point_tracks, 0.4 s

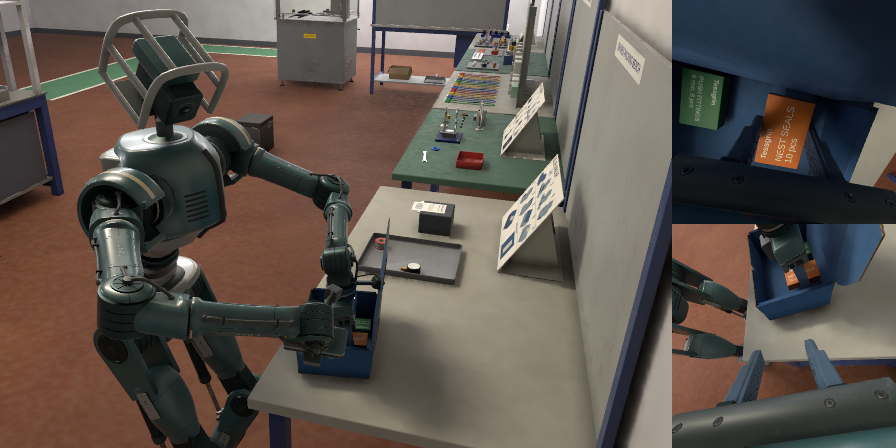R -39 250 1186, -2 41 91, 99 15 -5, 50. L 35 271 1425, 16 91 39, -9 41 -91, 50. Base. Camera 903, 1 -91 -42
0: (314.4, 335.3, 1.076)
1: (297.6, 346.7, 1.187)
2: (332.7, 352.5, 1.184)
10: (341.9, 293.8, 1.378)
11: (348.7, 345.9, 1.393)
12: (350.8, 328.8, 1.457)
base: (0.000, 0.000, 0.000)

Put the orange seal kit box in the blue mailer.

0: (314.5, 335.2, 1.076)
1: (297.7, 346.6, 1.188)
2: (332.8, 352.4, 1.184)
10: (342.0, 306.3, 1.394)
11: (348.5, 359.9, 1.402)
12: (351.1, 338.5, 1.479)
